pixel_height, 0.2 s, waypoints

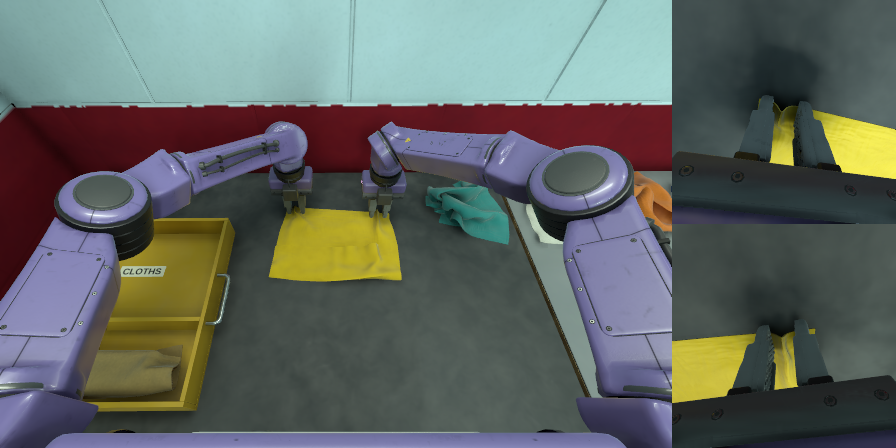R 107 623 487, 0 100 0, 100 0 0, 22. L -102 624 499, 0 100 0, 100 0 0, 23. Base. Head 0 54. Camera 637, 0 81 58, 100 0 0

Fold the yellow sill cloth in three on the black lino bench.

R374210013500500500488 L298207012499500500486 B500500500 E499499
